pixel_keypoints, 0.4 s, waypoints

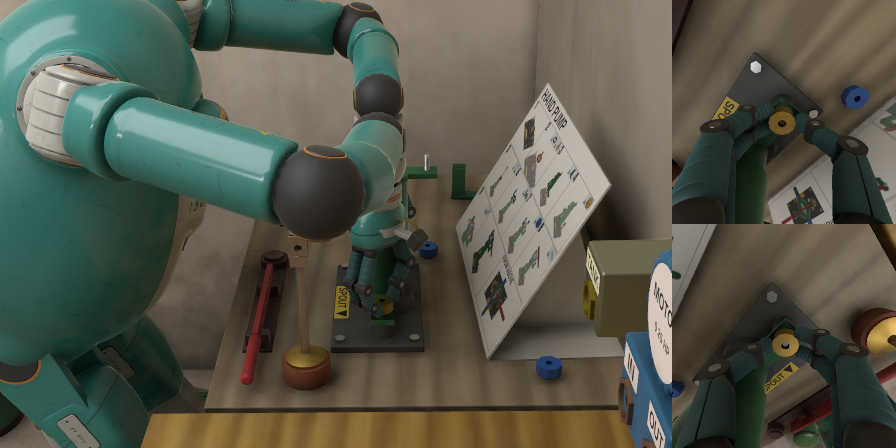R 64 103 1362, 5 90 44, -72 34 -60, 22, tips 0 -20 146, 12 19 147, -12 19 147. L 72 29 1516, 5 89 45, 83 -29 48, 23, tips 0 20 146, 12 -19 147, -12 -21 147. Base. Camera 757, -4 -90 -44

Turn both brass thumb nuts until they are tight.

R543493499555610489537610509t500513495i500490496m500490497 L544420499555527490539526508t500488495i500510496m500510497 B500500500
